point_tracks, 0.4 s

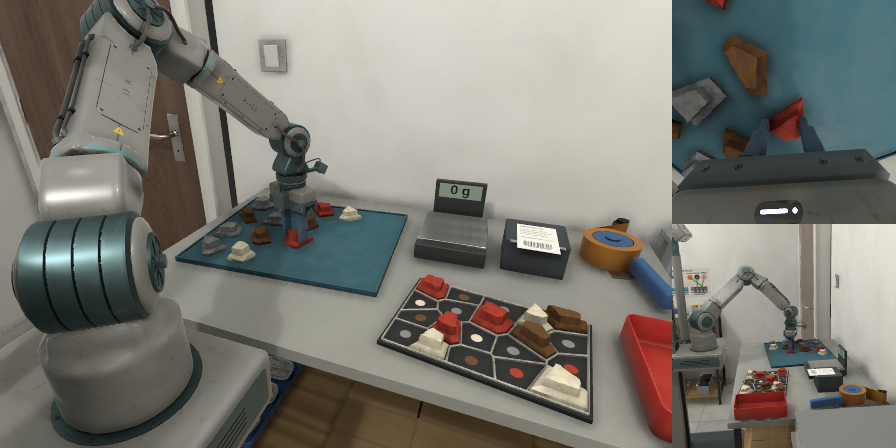R -98 22 942, 0 91 42, 75 28 -60, 40. Base. Camera 455, -1 -90 -43
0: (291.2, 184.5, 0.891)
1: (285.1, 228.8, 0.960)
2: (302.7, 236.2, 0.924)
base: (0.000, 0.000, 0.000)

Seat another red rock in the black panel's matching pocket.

0: (296.2, 176.0, 0.871)
1: (291.6, 222.3, 0.937)
2: (305.8, 228.8, 0.905)
